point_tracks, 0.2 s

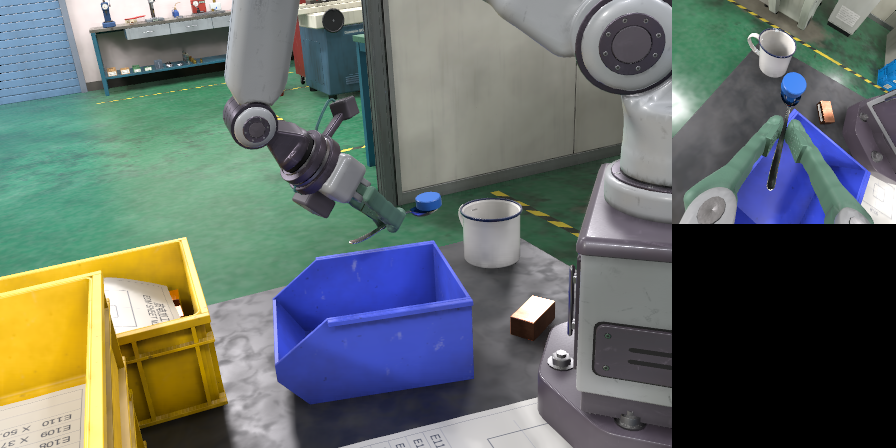R 62 -9 774, 69 44 57, 55 20 -81, 5. Camera 1208, -11 -92 -37
0: (316.6, 166.4, 0.705)
1: (380.2, 213.4, 0.784)
2: (392.9, 217.3, 0.764)

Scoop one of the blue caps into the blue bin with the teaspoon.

0: (293.9, 173.1, 0.688)
1: (366.1, 223.1, 0.759)
2: (374.8, 227.1, 0.742)
